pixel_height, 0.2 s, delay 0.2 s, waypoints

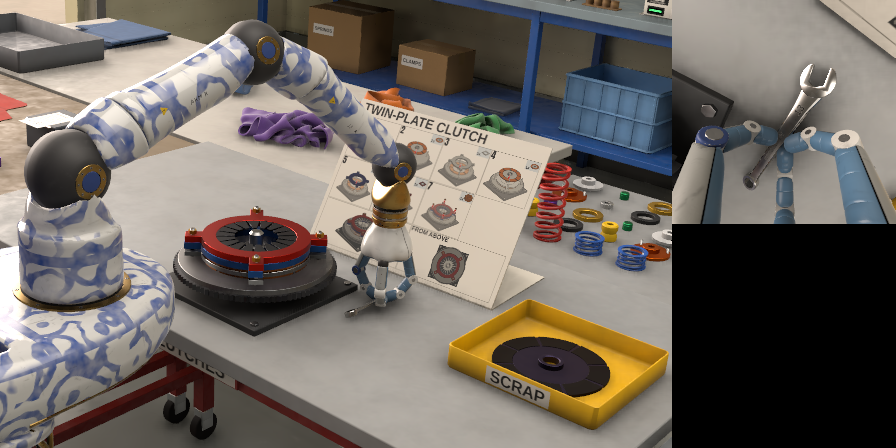R 127 816 1675, -1 100 0, 76 0 -65, 8, tips 0 -16 133, 5 6 130, -10 7 130. Base. Camera 822, 2 37 93, 100 -6 0

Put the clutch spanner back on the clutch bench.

R381301006500499499527t500491500i518507502m489505502 B500500500
